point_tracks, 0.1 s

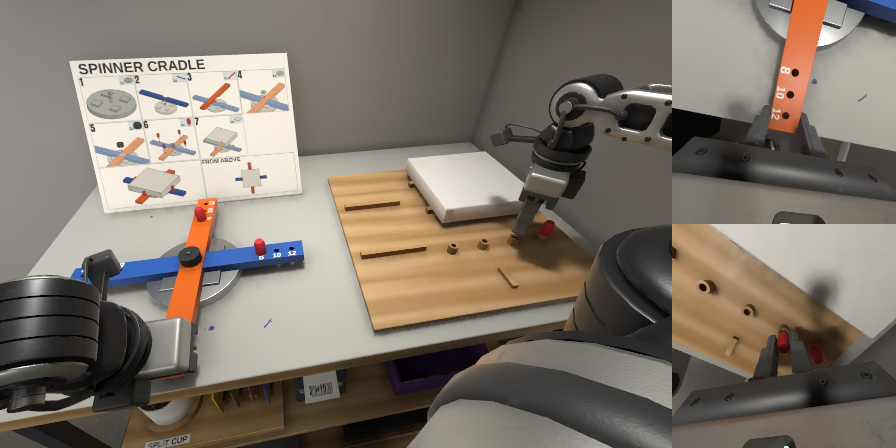R 327 -1 530, 0 76 64, 57 -53 63, 17. L -205 174 374, -6 50 86, 98 -12 14, 36. Base. Head -40 40. Camera 401, 0 -76 -64
0: (552.5, 161.3, 0.452)
1: (518.9, 228.2, 0.518)
2: (522.6, 217.1, 0.541)
10: (114.1, 350.8, 0.270)
11: (192.9, 359.4, 0.377)
12: (145.2, 367.8, 0.370)
base: (0.000, 0.000, 0.000)
head: (-0.704, 0.701)

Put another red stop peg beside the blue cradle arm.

0: (547.8, 138.7, 0.426)
1: (514.0, 209.6, 0.497)
2: (516.3, 203.7, 0.509)
10: (114.2, 351.3, 0.270)
11: (178.4, 362.2, 0.375)
12: (160.2, 365.4, 0.372)
head: (-0.701, 0.701)
